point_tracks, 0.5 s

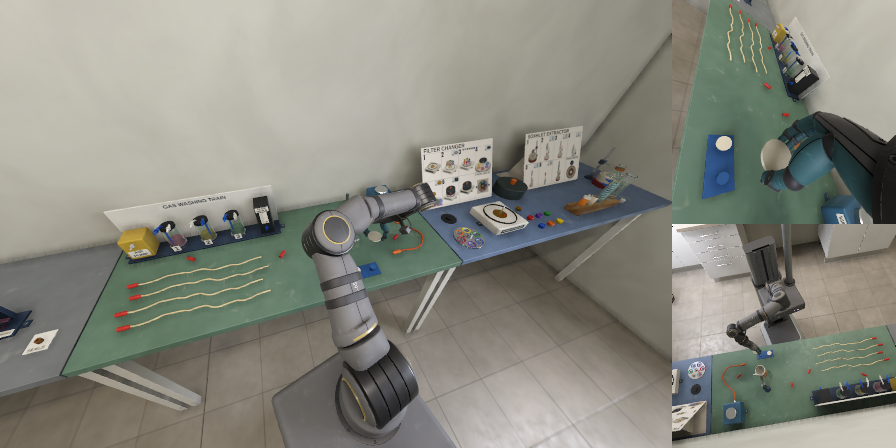R 133 39 765, 1 73 68, -88 -31 35, 42, tips 12 12 104, 18 66 106, 3 66 105. Base. Camera 723, 0 -73 -68
0: (378.1, 207.2, 0.683)
1: (382.4, 237.6, 0.755)
2: (365.4, 231.6, 0.776)
3: (0.012, 0.012, 0.104)
4: (0.018, 0.066, 0.106)
5: (0.003, 0.066, 0.105)
base: (0.000, 0.000, 0.000)

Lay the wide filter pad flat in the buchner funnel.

0: (363.1, 169.8, 0.697)
1: (365.7, 203.5, 0.767)
2: (354.9, 198.1, 0.790)
3: (0.013, 0.023, 0.103)
4: (0.017, 0.057, 0.104)
5: (0.003, 0.062, 0.105)
